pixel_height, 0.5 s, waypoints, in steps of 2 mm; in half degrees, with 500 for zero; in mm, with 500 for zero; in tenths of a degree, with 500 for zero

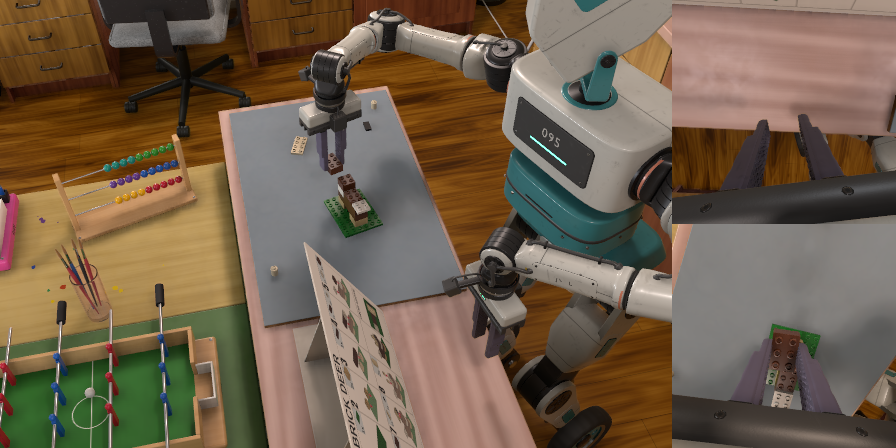R -48 1154 1267, -1 100 0, 87 1 49, 30. L 239 1185 792, 0 100 0, -39 0 92, 37. Base. Camera 2112, -2 73 68, 100 3 0

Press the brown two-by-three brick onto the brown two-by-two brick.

R344168471499510498470 L484340463
